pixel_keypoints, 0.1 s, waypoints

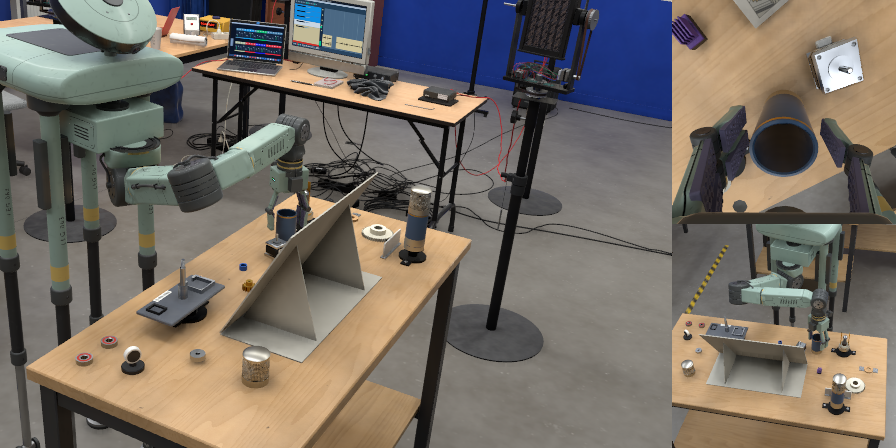R -127 -6 1990, -8 91 41, -87 13 -47, 73. Base. Camera 1752, 8 -91 -41

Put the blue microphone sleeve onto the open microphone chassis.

R452430500459492495440497505 B500500500
